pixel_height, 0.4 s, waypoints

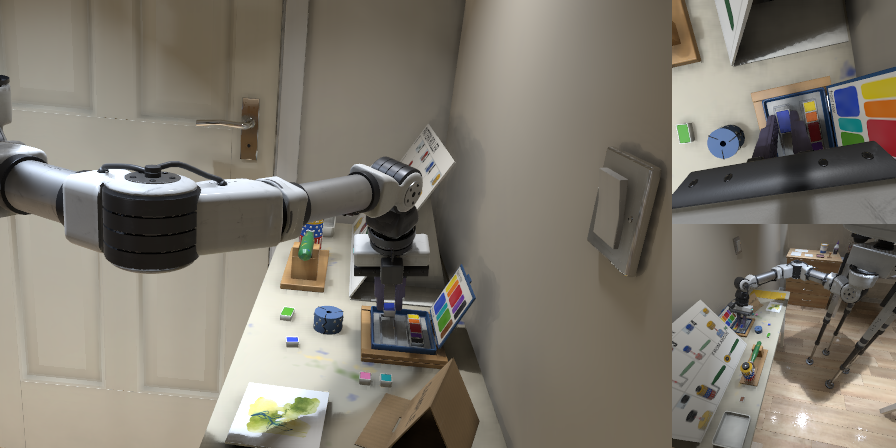R 121 414 910, 11 94 34, 99 -10 -4, 18. Base. Camera 464, 3 31 95, 100 -9 0

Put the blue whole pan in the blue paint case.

R389301050500500500482 B500500500
